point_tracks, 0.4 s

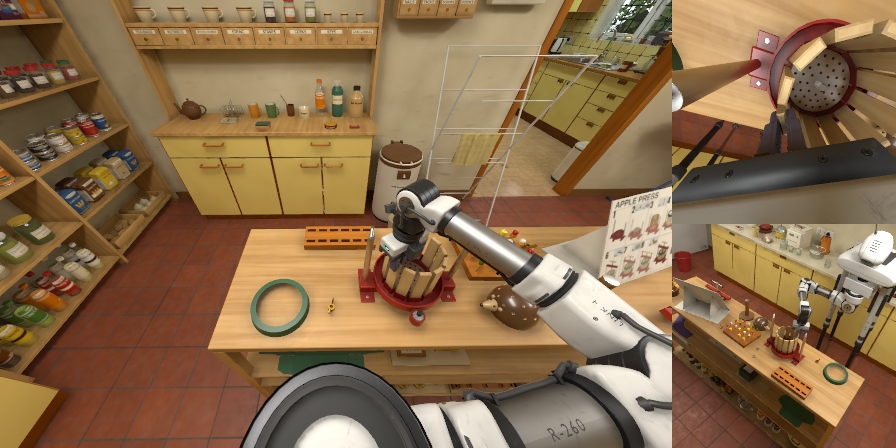R 163 110 603, 0 72 70, 86 -36 37, 9. Base. Head 0 44. Camera 666, 0 -72 -69
0: (405.2, 233.4, 0.520)
1: (391.4, 266.2, 0.598)
2: (399.5, 261.7, 0.609)
base: (0.000, 0.000, 0.000)
head: (0.000, 0.768)

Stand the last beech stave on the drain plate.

0: (405.7, 233.7, 0.519)
1: (389.3, 267.7, 0.594)
2: (401.7, 260.8, 0.611)
